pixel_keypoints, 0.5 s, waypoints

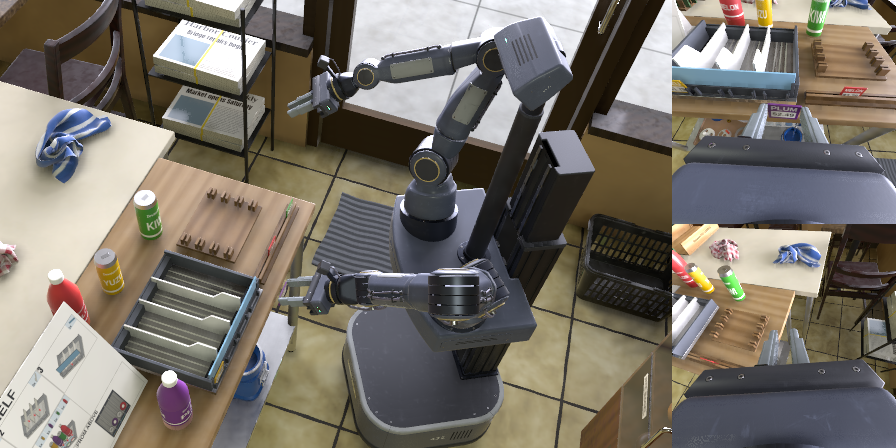R -111 -298 1880, -86 33 38, -3 -79 62, 16. L -114 164 1739, -86 8 50, 30 -71 64, 47. Base. Camera 2383, 8 -61 -79

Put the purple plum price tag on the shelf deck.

R496300500457335500457321500 L472644457433632457424662457 B500500500
